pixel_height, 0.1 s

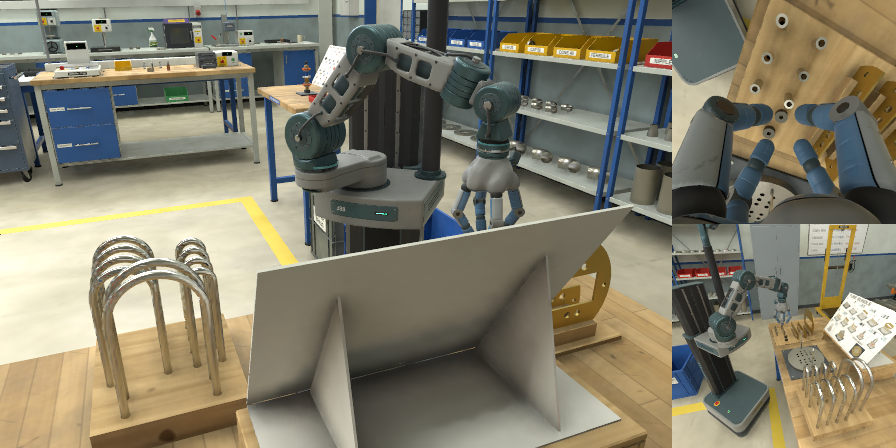R 298 432 1018, 0 100 0, 2 0 -100, 40, tips 0 -30 158, 29 0 157, 0 29 157, -29 0 157. Base. Camera 561, -1 37 93, 100 2 0

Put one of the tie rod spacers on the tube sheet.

R485241107500500500501i501500499m500501499r499500499 B500500500
